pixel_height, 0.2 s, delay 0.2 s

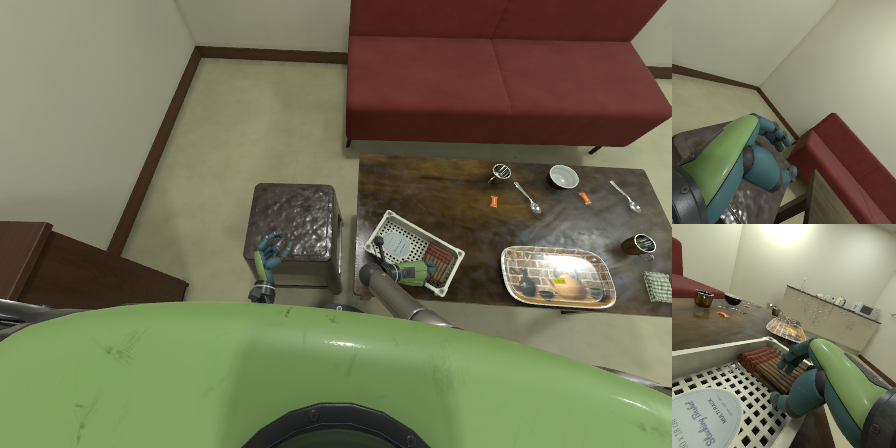R 288 880 228, 48 83 29, 88 -47 -12, 36, tips 15 22 124, 24 72 125, 6 72 125, -10 41 66, -21 39 60. L -158 755 274, 65 11 75, 76 0 -65, 29, tips 15 -25 124, 23 -69 125, 6 -69 125, -10 -40 66, -21 -39 59. Camera 927, 0 92 40, 100 0 0

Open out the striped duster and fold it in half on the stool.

R420265040500500500500t500500500m500499500r500500500l501500500 L283239173500500500499t500500500i500501500r500500500l501500499
